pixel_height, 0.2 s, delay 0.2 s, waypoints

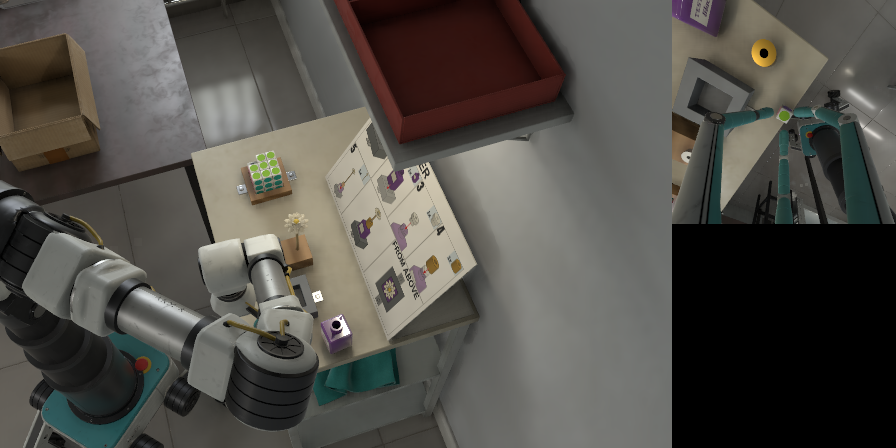R -197 1352 512, 0 100 0, -94 0 -35, 36, tips 0 -25 199, 21 12 200, -21 12 200. Camera 1389, -1 87 49, 100 1 0

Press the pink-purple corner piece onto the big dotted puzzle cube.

R244330029500500500489t500505500i495497500m505497500
